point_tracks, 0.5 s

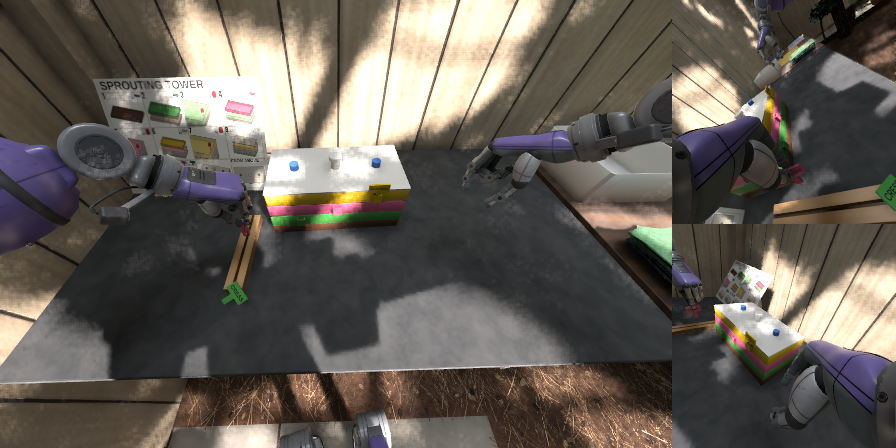R 272 -62 425, -28 70 65, -50 -69 52, 22, tips 15 21 124, 15 73 126, 6 44 74, -10 40 66. L -195 -7 462, 6 54 84, -94 31 -13, 0, tips 15 -39 125, 17 -53 126, 6 -45 64, -10 -42 57. Base. Camera 480, 0 -63 -78
0: (532.6, 128.8, 0.347)
1: (487.8, 197.4, 0.414)
2: (469.4, 184.0, 0.436)
3: (0.015, 0.021, 0.124)
4: (0.015, 0.073, 0.126)
5: (0.006, 0.044, 0.074)
6: (-0.010, 0.040, 0.066)
10: (209.7, 178.5, 0.361)
11: (235.7, 221.2, 0.461)
12: (245.4, 218.3, 0.463)
13: (0.015, -0.039, 0.125)
14: (0.017, -0.053, 0.126)
15: (0.006, -0.045, 0.064)
16: (-0.010, -0.042, 0.057)
base: (0.000, 0.000, 0.000)

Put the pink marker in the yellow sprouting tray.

0: (532.7, 128.8, 0.347)
1: (487.8, 197.4, 0.414)
2: (469.5, 184.0, 0.436)
3: (0.015, 0.022, 0.124)
4: (0.015, 0.072, 0.126)
10: (223.8, 175.5, 0.346)
11: (251.0, 216.8, 0.450)
12: (259.8, 211.5, 0.454)
13: (0.016, -0.048, 0.122)
14: (0.017, -0.044, 0.124)
